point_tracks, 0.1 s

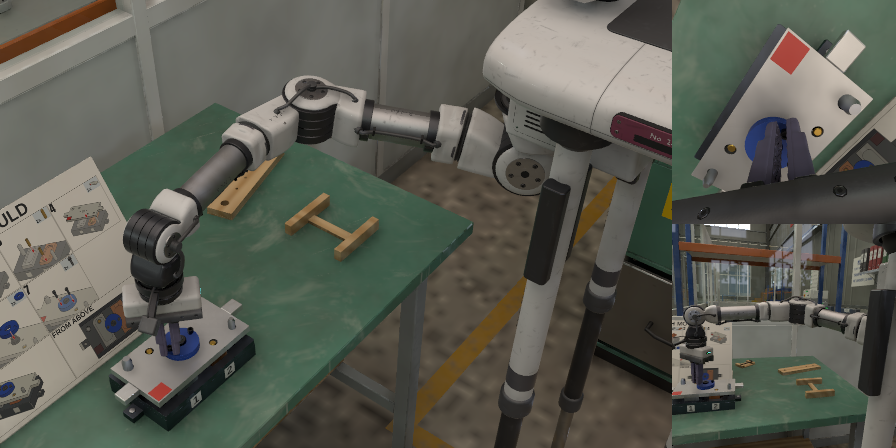R -258 189 1396, -2 77 64, -98 11 -16, 8. Base. Camera 1935, 0 -76 -64
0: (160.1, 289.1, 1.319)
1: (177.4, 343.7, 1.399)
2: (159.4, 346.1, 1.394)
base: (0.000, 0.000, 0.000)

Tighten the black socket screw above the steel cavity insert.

0: (158.9, 289.0, 1.319)
1: (173.3, 346.0, 1.395)
2: (161.1, 343.8, 1.398)
